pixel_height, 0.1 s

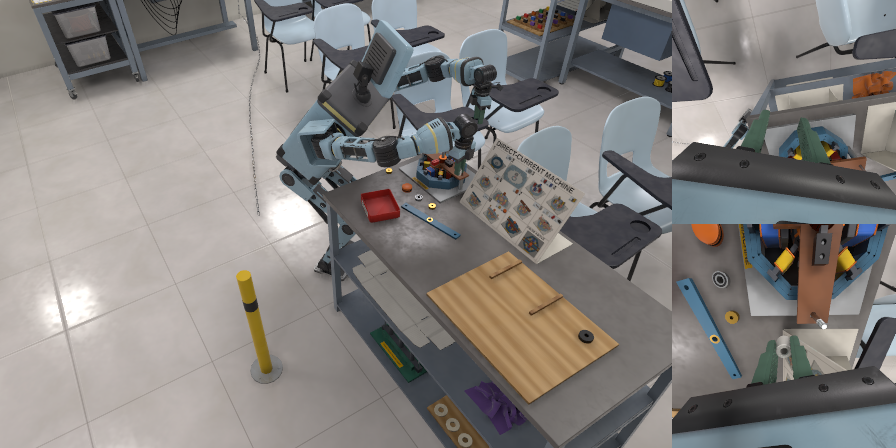R 441 1249 1667, 0 100 0, 73 0 69, 18. L 578 1208 1990, 0 100 -1, 13 -1 -99, 40. Base. Camera 1395, -3 67 74, 100 4 0

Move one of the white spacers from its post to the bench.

R454182108500500500491 L477118187 B500500500
